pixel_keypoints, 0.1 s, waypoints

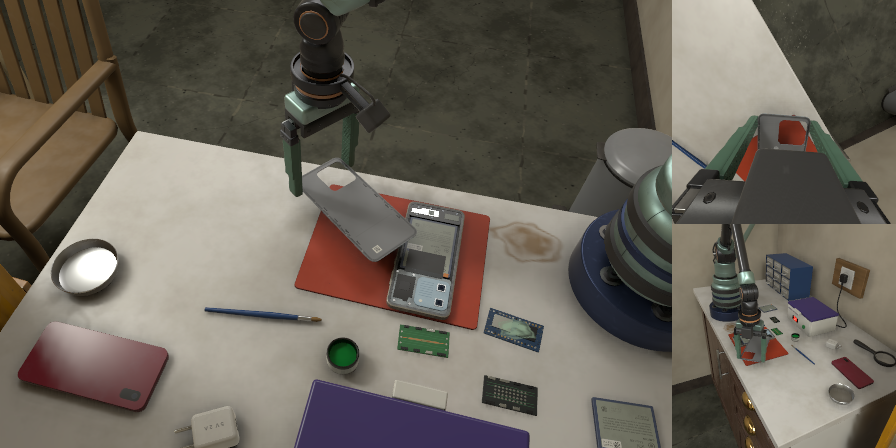R -18 -70 728, -2 60 80, 79 -48 38, 75. Camera 582, 0 -60 -80

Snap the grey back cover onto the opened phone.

R529360452510503446536428469
